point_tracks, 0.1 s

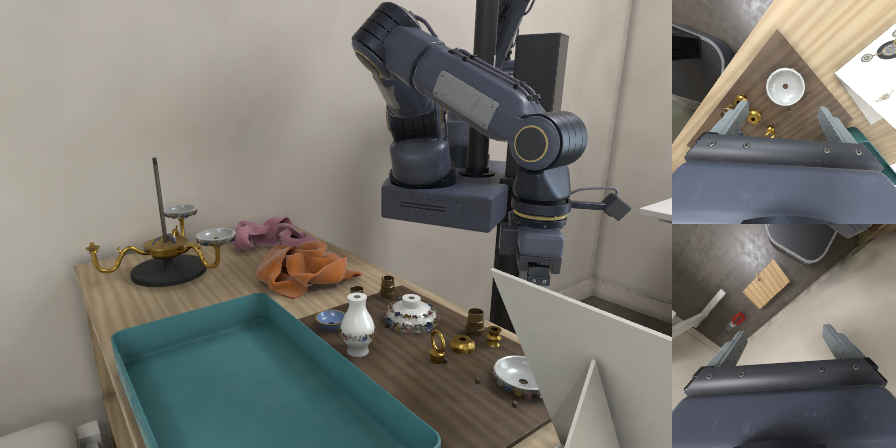R 534 -414 1588, 2 96 29, -100 1 4, 110. L 260 112 648, 2 95 30, -28 29 -91, 100. Base. Camera 430, -2 -96 -29
0: (499.1, 59.7, 1.553)
1: (516.2, 97.6, 1.586)
2: (476.4, 98.4, 1.591)
10: (537.7, 221.1, 0.612)
11: (531.8, 327.9, 0.593)
12: (524.5, 287.4, 0.703)
base: (0.000, 0.000, 0.000)

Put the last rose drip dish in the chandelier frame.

0: (499.0, 59.8, 1.553)
1: (516.1, 97.6, 1.586)
2: (476.3, 98.5, 1.591)
10: (535.5, 250.3, 0.621)
11: (530.8, 356.5, 0.602)
12: (523.3, 312.2, 0.712)
